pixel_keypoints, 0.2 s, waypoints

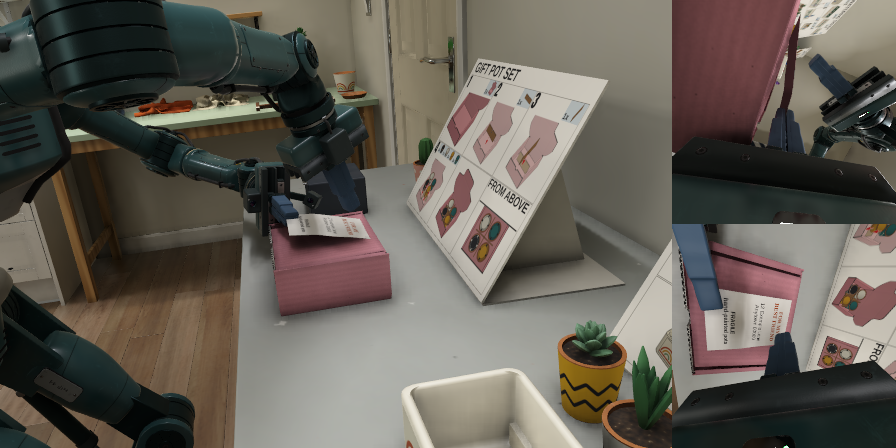R 18 -33 778, 37 78 50, 75 -57 33, 0. L -68 -10 816, 36 32 -88, 3 -94 -33, 0. Base. Camera 363, -10 -93 -35

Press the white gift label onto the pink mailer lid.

R482377520508491518520477519 L433459503
